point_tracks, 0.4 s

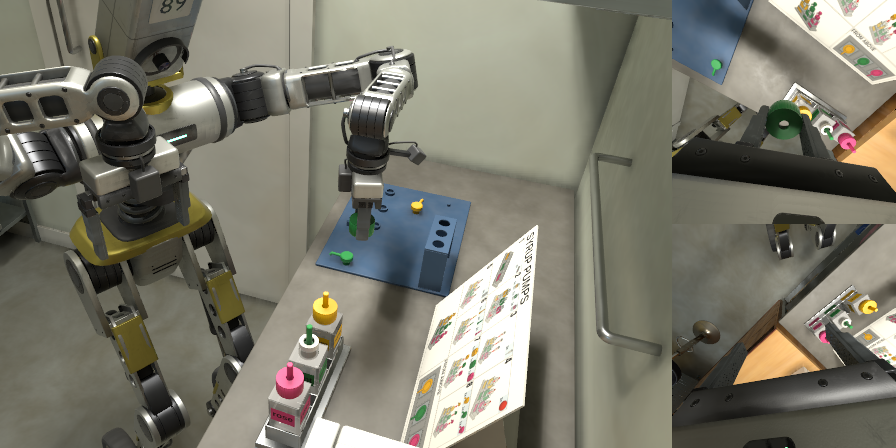R -262 10 822, -5 80 60, 74 -37 55, 110. L 45 1 1057, -5 79 61, 2 61 -79, 42. Base. Camera 920, 5 -80 -60
0: (128.5, 154.2, 0.750)
1: (96.2, 249.5, 0.786)
2: (184.4, 213.3, 0.858)
10: (365.8, 164.8, 0.984)
11: (361.5, 234.4, 1.032)
12: (359.5, 212.8, 1.081)
base: (0.000, 0.000, 0.000)

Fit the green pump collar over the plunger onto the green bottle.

0: (128.3, 154.1, 0.750)
1: (96.1, 249.5, 0.786)
2: (184.3, 213.2, 0.858)
10: (335.1, 201.8, 0.922)
11: (339.3, 272.1, 0.974)
12: (324.2, 251.4, 1.014)
